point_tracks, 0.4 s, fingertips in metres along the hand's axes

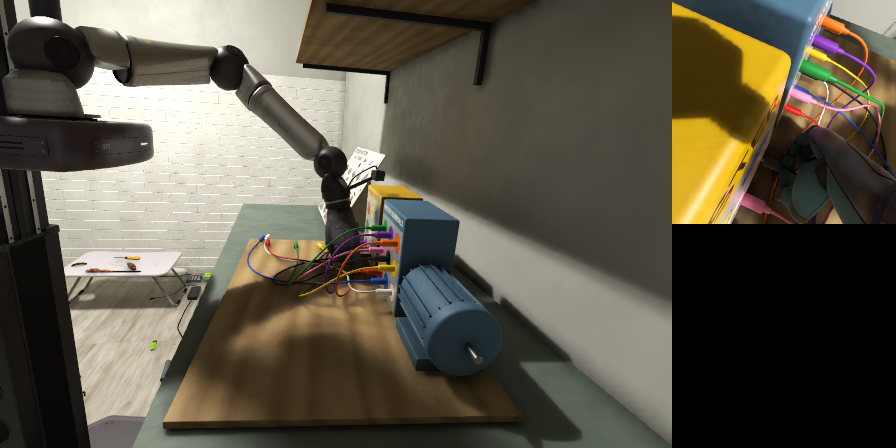R 49 88 840, 21 75 63, 4 63 -77, 0, tips 16 37 105, 19 53 107, 7 44 67, -10 40 59, -21 39 54. Base. Camera 1154, 6 -96 -26
0: (346.2, 221.8, 0.765)
1: (355.4, 256.8, 0.847)
2: (356.0, 262.9, 0.832)
3 thumb: (0.016, 0.037, 0.105)
4 index: (0.019, 0.053, 0.107)
5 middle: (0.007, 0.044, 0.067)
6 ring: (-0.010, 0.040, 0.059)
7 little: (-0.021, 0.039, 0.054)
base: (0.000, 0.000, 0.000)

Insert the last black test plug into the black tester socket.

0: (349.2, 220.6, 0.766)
1: (358.3, 255.6, 0.849)
2: (359.1, 261.7, 0.833)
3 thumb: (0.018, 0.043, 0.102)
4 index: (0.020, 0.046, 0.104)
5 middle: (0.007, 0.044, 0.063)
6 ring: (-0.010, 0.040, 0.057)
7 little: (-0.021, 0.040, 0.051)
